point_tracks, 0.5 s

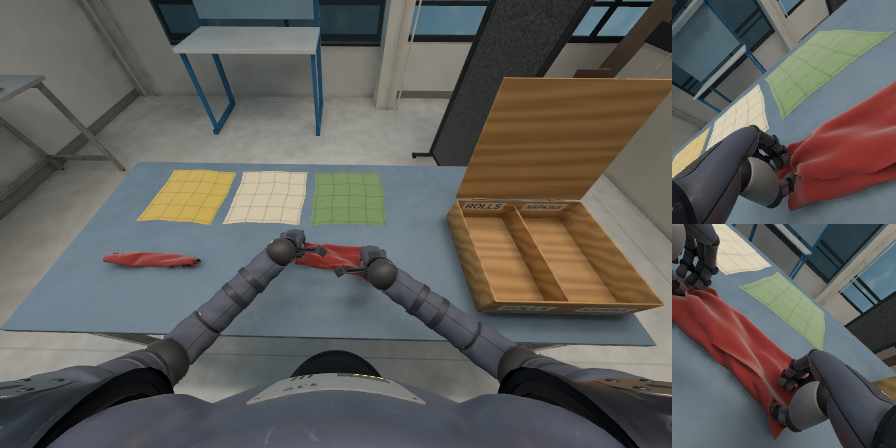R 97 146 753, 0 57 82, 1 -82 57, 25, tips 15 27 125, 21 66 126, 4 69 125, -12 67 121, -28 69 109. L -123 95 785, 0 56 83, -1 83 -56, 16, tips 16 -35 122, 21 -65 124, 4 -67 125, -13 -65 122, -27 -67 109. Base. Head 0 54. Camera 715, 0 -58 -81
0: (368.4, 249.5, 0.655)
1: (364.4, 272.8, 0.740)
2: (363.5, 260.3, 0.766)
3: (0.015, 0.027, 0.125)
4: (0.021, 0.066, 0.126)
5: (0.004, 0.069, 0.125)
6: (-0.012, 0.067, 0.121)
7: (-0.028, 0.069, 0.109)
10: (294.6, 232.0, 0.686)
11: (299.3, 254.7, 0.775)
12: (300.3, 245.4, 0.795)
13: (0.016, -0.035, 0.122)
14: (0.021, -0.065, 0.124)
15: (0.004, -0.067, 0.125)
16: (-0.013, -0.065, 0.122)
17: (-0.027, -0.067, 0.109)
base: (0.000, 0.000, 0.000)
head: (0.000, 0.948)

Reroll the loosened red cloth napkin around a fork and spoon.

0: (368.3, 248.2, 0.656)
1: (364.1, 269.5, 0.746)
2: (363.6, 261.3, 0.763)
3: (0.016, 0.038, 0.123)
4: (0.021, 0.058, 0.125)
5: (0.004, 0.063, 0.124)
6: (-0.012, 0.058, 0.121)
7: (-0.028, 0.060, 0.109)
10: (294.8, 231.4, 0.687)
11: (299.6, 252.6, 0.780)
12: (300.3, 246.0, 0.794)
13: (0.016, -0.040, 0.121)
14: (0.021, -0.059, 0.123)
15: (0.004, -0.062, 0.124)
16: (-0.013, -0.060, 0.122)
17: (-0.027, -0.062, 0.109)
head: (-0.002, 0.948)
